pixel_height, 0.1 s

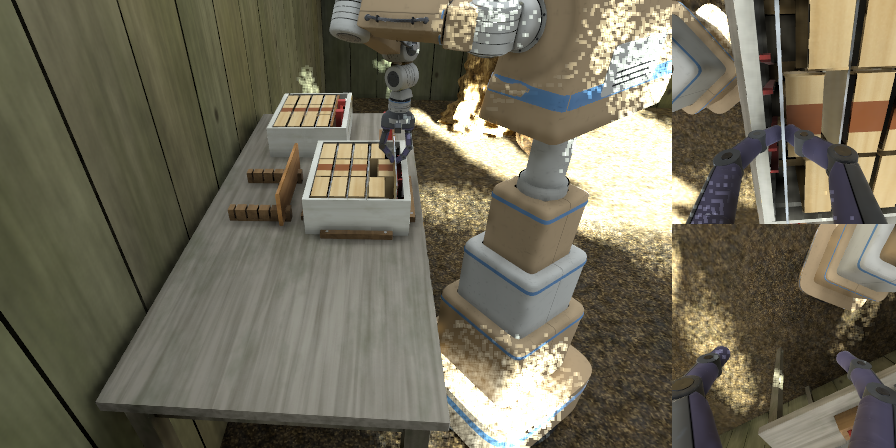R 613 492 1458, 0 100 0, -64 0 -77, 111, tips 0 -64 147, 0 63 147. L 148 585 1134, -4 100 -1, -100 -4 9, 0, tips 0 6 145, 0 -7 146. Base. Camera 728, -2 58 81, 100 4 0

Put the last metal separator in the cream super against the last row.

R522083236500500500499t500500500i500500500 L392159138502500513500t500487493i500522488 B500500500
